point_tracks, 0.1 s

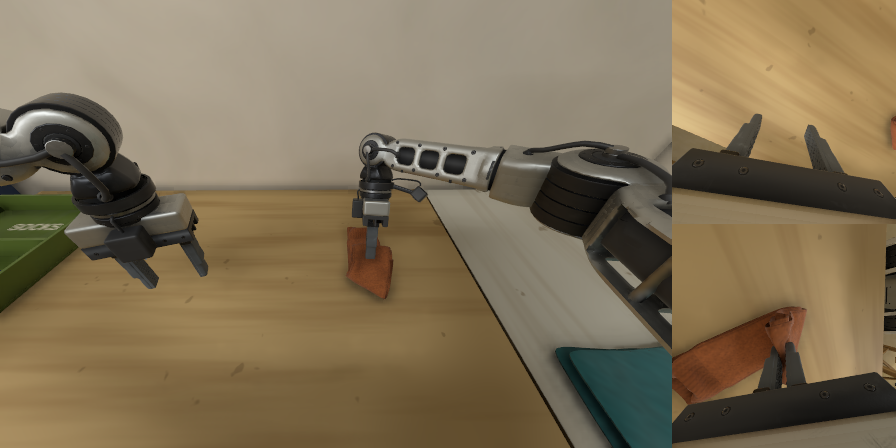R 75 60 487, -4 96 27, -9 27 -96, 7. L -245 75 344, 0 77 64, 95 -20 24, 60. Base. Head 0 40. Camera 1227, 0 -76 -65
0: (374.1, 195.8, 0.454)
1: (369.0, 248.3, 0.500)
2: (369.7, 253.2, 0.474)
10: (129.1, 209.0, 0.267)
11: (203.9, 265.4, 0.354)
12: (145.5, 278.8, 0.335)
base: (0.000, 0.000, 0.000)
head: (0.000, 0.702)

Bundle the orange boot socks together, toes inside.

0: (371.8, 197.5, 0.475)
1: (368.3, 249.6, 0.512)
2: (369.5, 253.2, 0.488)
10: (129.3, 209.3, 0.267)
11: (204.1, 265.6, 0.354)
12: (145.7, 279.0, 0.335)
